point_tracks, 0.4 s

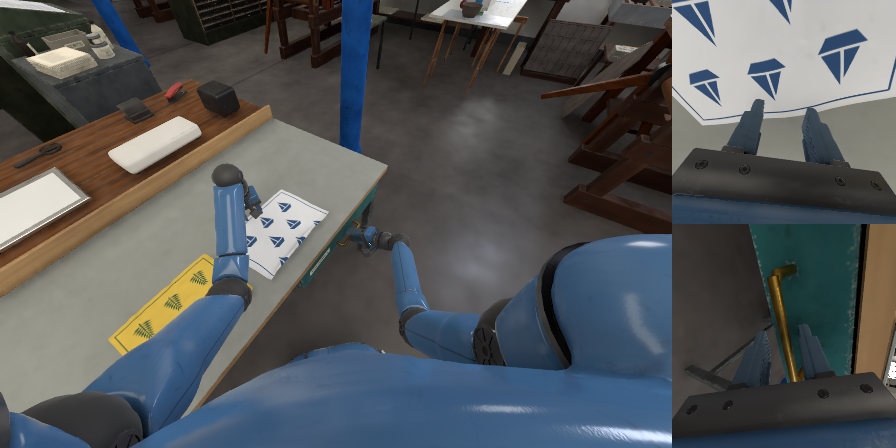R 69 47 966, -72 -10 68, -42 -72 -55, 35. L -306 -40 822, -4 40 92, -86 45 -23, 46. Base. Head -11 55. Camera 1542, 0 -57 -82
0: (374.6, 238.2, 0.884)
1: (353.5, 238.3, 0.981)
2: (348.7, 229.5, 0.951)
10: (240.1, 195.4, 0.711)
11: (242.8, 216.1, 0.814)
12: (259.9, 208.1, 0.829)
base: (0.000, 0.000, 0.000)
head: (-0.197, 0.962)

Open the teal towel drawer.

0: (372.3, 237.6, 0.892)
1: (351.5, 237.8, 0.989)
2: (346.7, 229.1, 0.959)
10: (240.1, 195.4, 0.712)
11: (242.9, 216.0, 0.814)
12: (259.9, 208.0, 0.829)
